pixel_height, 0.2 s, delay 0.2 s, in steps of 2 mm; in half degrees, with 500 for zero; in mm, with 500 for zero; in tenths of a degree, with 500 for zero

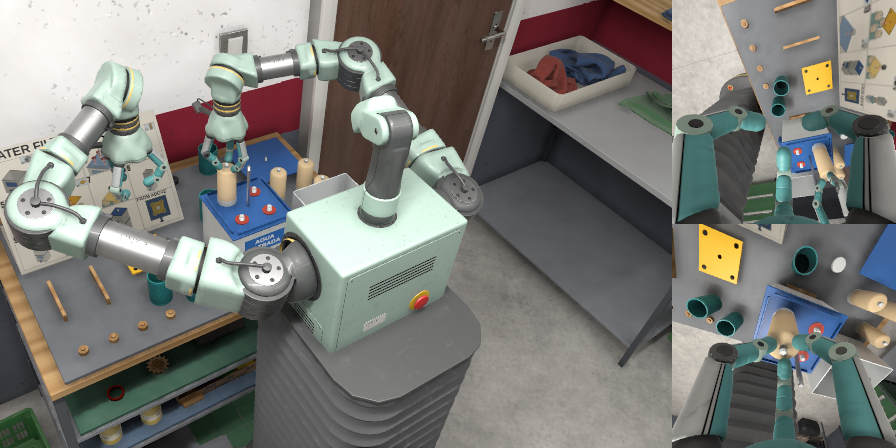R -150 977 1215, 0 100 0, 91 0 41, 23, tips 0 -18 145, 18 9 146, -18 11 146. L -319 907 1024, 0 100 0, -76 0 65, 43, tips 0 30 132, 26 -15 132, -26 -15 132. Base. Camera 2065, 7 68 73, 99 -11 0

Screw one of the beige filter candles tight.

R226164542499615500485t500502499i493498498m507495498 L131186579t500500500i500500500m500500500 B500500500
